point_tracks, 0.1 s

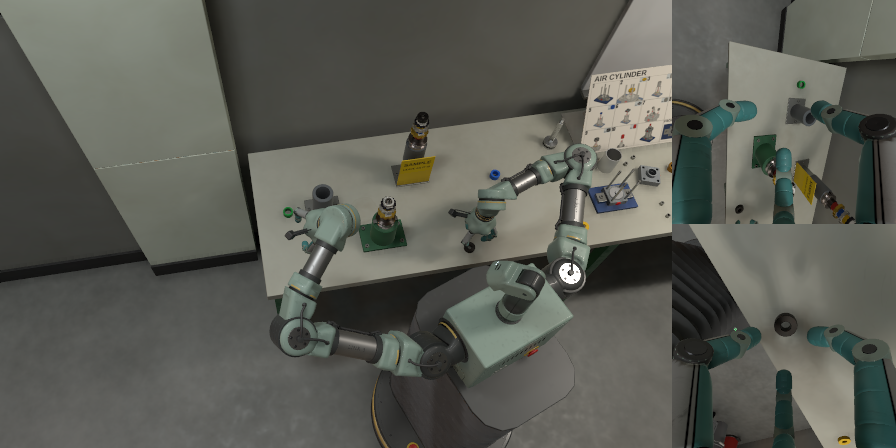R 441 38 1996, -3 46 89, 68 -64 35, 52, tips 0 -34 147, 30 17 146, -29 17 146. L -73 16 1666, -35 9 93, -68 -71 -19, 60, tips 0 38 147, 33 -19 147, -33 -19 147. Base. Camera 2692, 2 -47 -88
0: (481.1, 217.5, 1.890)
1: (465.2, 242.1, 1.984)
2: (478.7, 227.7, 2.009)
3: (0.000, -0.034, 0.147)
4: (0.030, 0.017, 0.146)
5: (-0.029, 0.017, 0.146)
10: (322.7, 225.0, 1.554)
11: (297.6, 218.2, 1.659)
12: (318.1, 239.3, 1.674)
13: (0.000, 0.038, 0.147)
14: (0.033, -0.019, 0.147)
15: (-0.033, -0.019, 0.147)
base: (0.000, 0.000, 0.000)

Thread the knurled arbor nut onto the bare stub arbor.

0: (481.1, 221.3, 1.913)
1: (466.3, 246.2, 2.005)
2: (478.8, 231.3, 2.032)
3: (0.000, -0.034, 0.146)
4: (0.029, 0.017, 0.146)
5: (-0.030, 0.017, 0.146)
10: (322.6, 225.0, 1.554)
11: (297.6, 218.3, 1.659)
12: (318.1, 239.3, 1.673)
13: (0.000, 0.039, 0.147)
14: (0.033, -0.020, 0.147)
15: (-0.032, -0.019, 0.147)
